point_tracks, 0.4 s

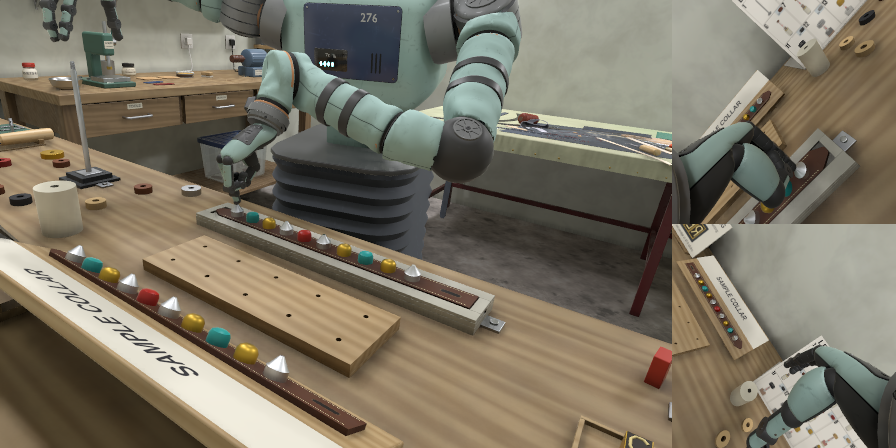R -346 -269 649, -6 92 39, -34 35 -87, 81, tips 13 -10 103, 18 89 104, 3 90 105. L -152 -41 715, -6 92 39, 57 -29 77, 0, tips 18 -37 67, 14 -41 105, 5 -36 63. Camera 299, 6 -92 -39
0: (76.0, -66.5, 0.602)
1: (116.8, 32.9, 0.693)
2: (58.9, 31.9, 0.605)
3: (0.013, -0.010, 0.103)
4: (0.018, 0.089, 0.104)
5: (0.003, 0.090, 0.105)
10: (235.4, 118.7, 0.668)
11: (242.2, 194.9, 0.722)
12: (232.8, 198.0, 0.707)
13: (0.018, -0.037, 0.067)
14: (0.014, -0.041, 0.105)
15: (0.005, -0.036, 0.063)

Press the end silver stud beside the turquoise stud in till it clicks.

0: (76.3, -66.5, 0.602)
1: (116.9, 32.9, 0.693)
2: (59.0, 31.8, 0.605)
10: (236.1, 126.3, 0.673)
11: (242.9, 201.4, 0.727)
12: (233.5, 204.7, 0.712)
